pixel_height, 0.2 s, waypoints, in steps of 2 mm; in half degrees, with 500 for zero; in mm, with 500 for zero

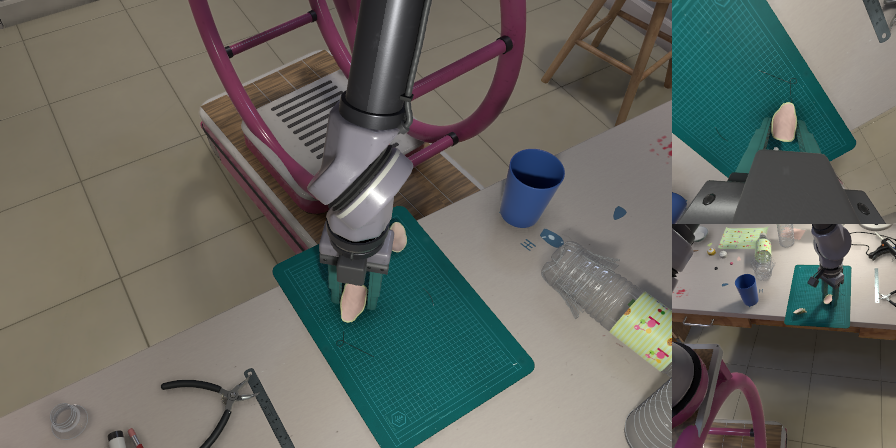R 24 707 397, 0 100 0, -98 0 20, 36. Camera 1464, 0 81 59, 100 0 0

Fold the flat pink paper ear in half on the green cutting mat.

R353296379500500500497
